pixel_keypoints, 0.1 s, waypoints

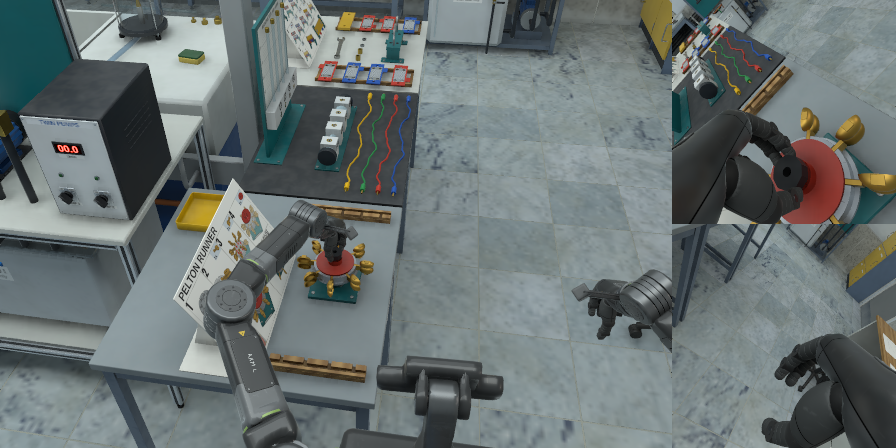R 525 195 1201, 2 75 67, 17 -66 73, 43, tips 15 18 125, 23 75 126, 7 76 126, -10 40 66, -21 39 59. L -5 73 1559, 2 75 66, -40 61 -68, 27, tips 15 -26 124, 25 -69 125, 7 -68 125, -10 -42 57, -22 -41 51. Base. Camera 1210, -2 -75 -66

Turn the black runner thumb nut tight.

R777584500763665498758625502t500500500i500500500m500500500r500501499l500500500 L496488500493545504501535496t503469488i497518494m499515494r499500500l500500500 B500500500
